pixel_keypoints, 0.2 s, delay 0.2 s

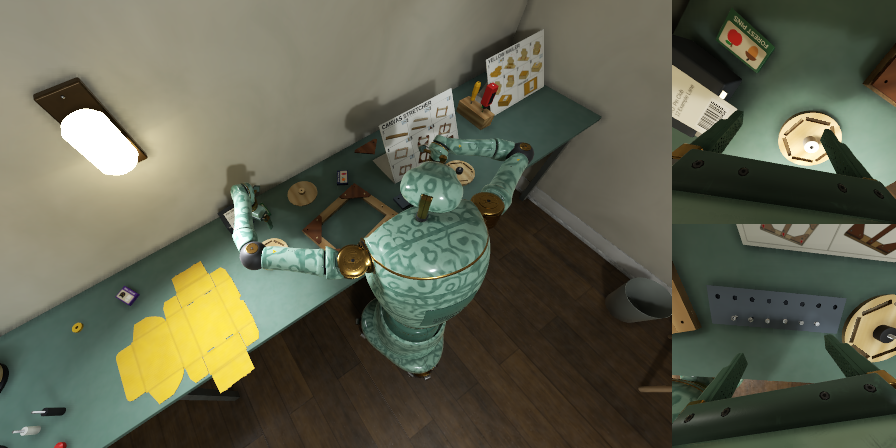R 427 -197 1356, 9 50 86, 63 -69 34, 108. L -335 -9 1326, 9 51 86, 89 35 -30, 108. Base. Camera 1999, -9 -51 -86

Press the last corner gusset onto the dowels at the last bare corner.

R599406500 L414473500 B536425402
